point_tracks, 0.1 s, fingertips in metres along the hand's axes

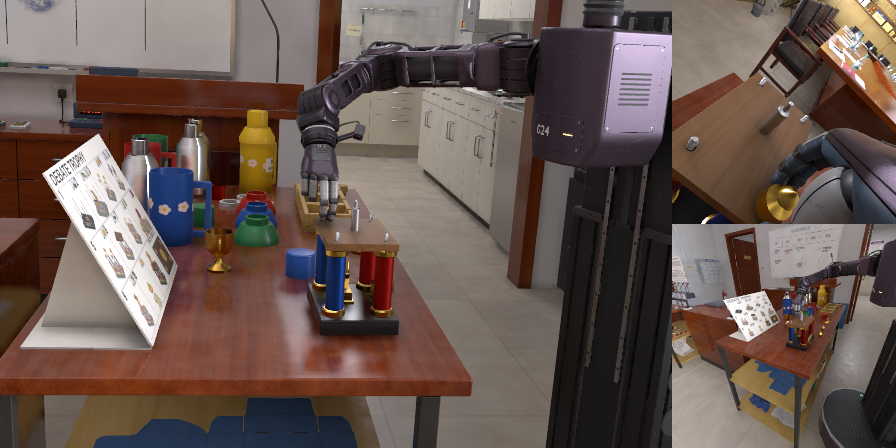R -18 -22 1430, -6 97 25, 10 25 -96, 28, tips 12 19 104, 20 60 105, 5 60 105, -8 34 53, -18 33 48. Base. Camera 1245, 5 -97 -23
0: (328.2, 142.9, 1.400)
1: (323.3, 207.4, 1.453)
2: (325.8, 214.0, 1.407)
3 thumb: (0.012, 0.019, 0.104)
4 index: (0.020, 0.060, 0.105)
5 middle: (0.005, 0.060, 0.105)
6 ring: (-0.008, 0.034, 0.053)
7 little: (-0.018, 0.033, 0.048)
base: (0.000, 0.000, 0.000)

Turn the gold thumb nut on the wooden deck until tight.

0: (328.7, 142.7, 1.400)
1: (319.3, 208.3, 1.444)
2: (331.4, 213.1, 1.413)
3 thumb: (0.013, 0.024, 0.104)
4 index: (0.020, 0.056, 0.105)
5 middle: (0.005, 0.054, 0.105)
6 ring: (-0.008, 0.034, 0.055)
7 little: (-0.018, 0.033, 0.050)
